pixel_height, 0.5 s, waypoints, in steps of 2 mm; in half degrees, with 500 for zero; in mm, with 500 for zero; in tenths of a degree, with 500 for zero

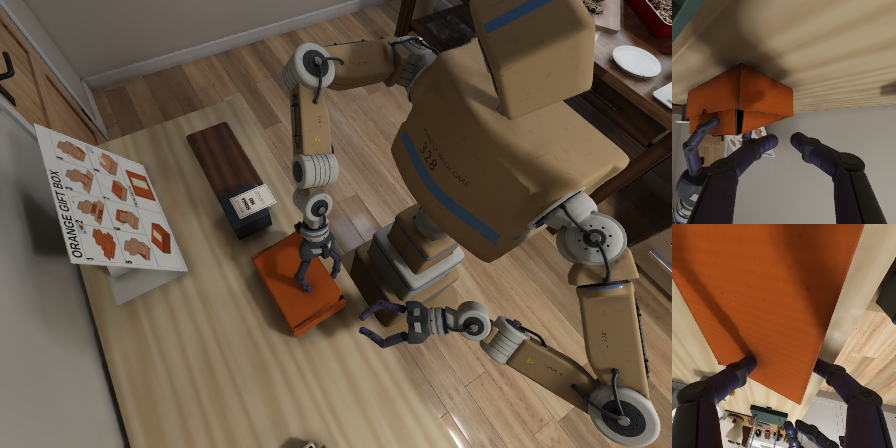R 9 819 271, 10 89 -45, 83 17 53, 58, tips 0 -38 146, 0 36 147. L 116 802 162, -91 41 4, -3 3 -100, 13, tips 0 15 146, 0 -14 146. Base. Camera 1781, 5 88 47, 100 -6 0

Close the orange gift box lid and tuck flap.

R322279476521499469507t500497500i500504500 L364323490500500500501i500500500 B500500500
